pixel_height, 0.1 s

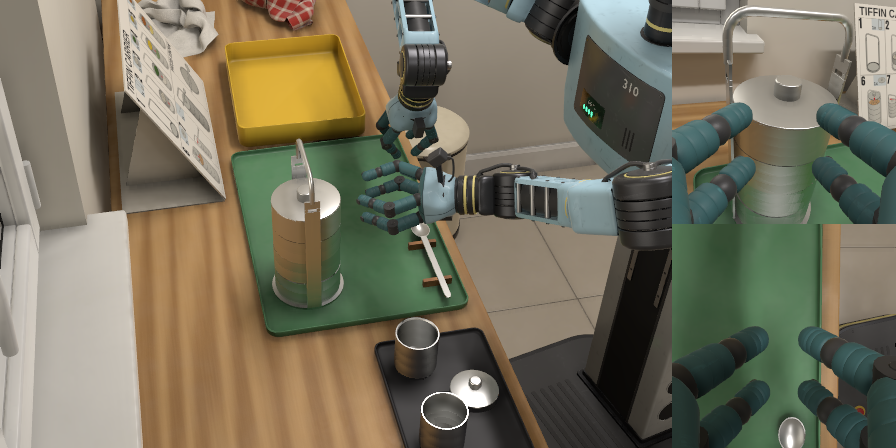R 120 1011 1410, -8 93 35, 98 0 21, 16, tips 19 -16 131, 19 16 131, -19 16 131, -19 -17 132. L 52 938 1166, -97 16 17, 16 -11 98, 36, tips 19 26 131, 19 -26 131, -19 -26 131, -19 26 131. Base. Camera 1151, 0 65 76, 100 0 0

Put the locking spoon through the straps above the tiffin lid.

R404144138500500500499i500500500m500500500r500500500 L373206199507515516500t500500500i500500500m500500500r500499500 B500500500
